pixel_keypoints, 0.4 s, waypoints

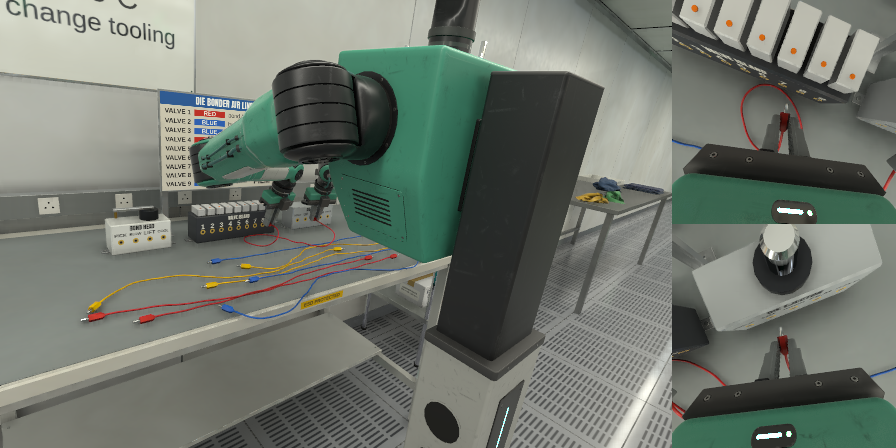R -80 -26 1408, -26 78 56, 87 -6 49, 13. L -228 -8 1275, -38 80 46, 61 -16 78, 13. Base. Camera 457, 11 -95 -29

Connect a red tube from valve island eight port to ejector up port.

R486453510474493507478493505 L441458509434501509430501519 B500500500
